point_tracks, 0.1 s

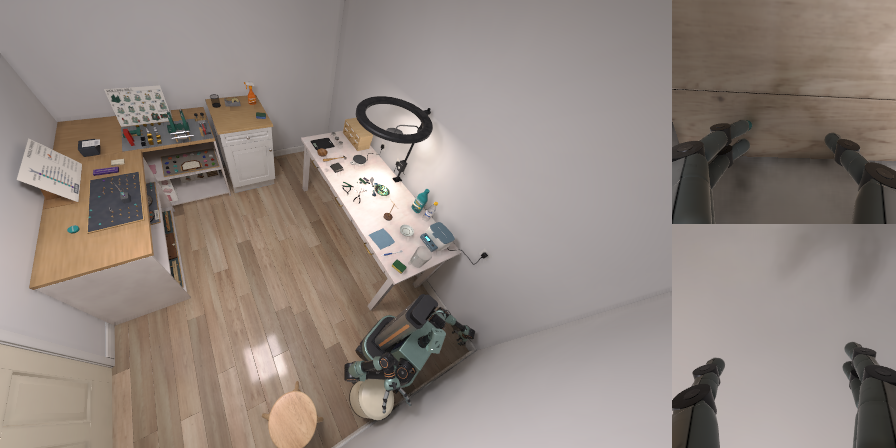R 334 1006 1365, 19 96 -19, 97 -15 21, 126, tips 0 -75 146, 12 74 147, -12 74 147. L 1146 1083 2341, -9 56 83, -44 -77 47, 82, tips 0 54 146, 12 -46 146, -12 -46 146. Base. Camera 2374, 14 -59 -80
0: (390.5, 381.4, 1.388)
1: (383.3, 409.0, 1.350)
2: (407.5, 401.0, 1.381)
3: (0.000, -0.075, 0.146)
4: (0.012, 0.074, 0.147)
5: (-0.012, 0.074, 0.147)
10: (462.5, 335.0, 2.242)
11: (452.4, 332.1, 2.365)
12: (459.6, 342.7, 2.317)
13: (0.000, 0.054, 0.146)
14: (0.012, -0.046, 0.146)
15: (-0.012, -0.046, 0.146)
base: (0.000, 0.000, 0.000)

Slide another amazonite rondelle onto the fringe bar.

0: (390.5, 381.4, 1.388)
1: (383.3, 409.0, 1.350)
2: (407.4, 401.0, 1.381)
10: (463.2, 335.7, 2.239)
11: (453.7, 333.8, 2.357)
12: (459.7, 342.5, 2.317)
13: (0.000, 0.046, 0.146)
14: (0.012, -0.033, 0.132)
15: (-0.012, -0.033, 0.132)
